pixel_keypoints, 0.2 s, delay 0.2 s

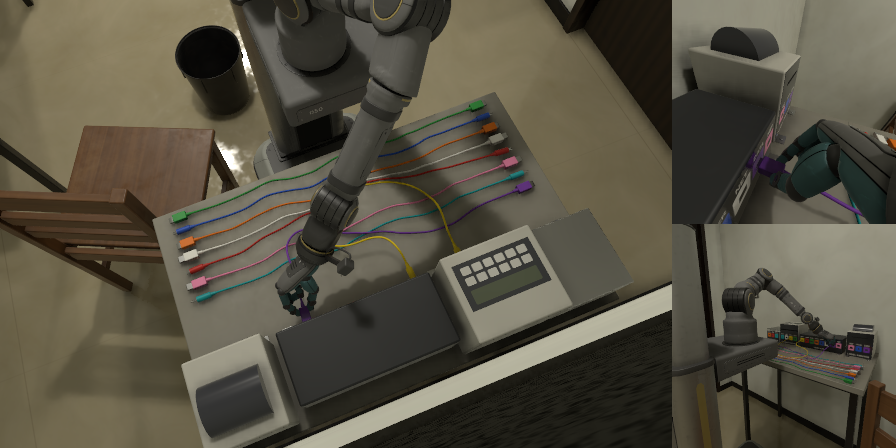R -56 154 926, 24 77 59, -96 29 2, 2, tips 9 30 103, 13 53 105, 5 38 53. Base. Camera 974, -5 -35 -94

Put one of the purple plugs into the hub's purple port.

R450557499475628498466632498t510531482i508465479m500500500 B500500500
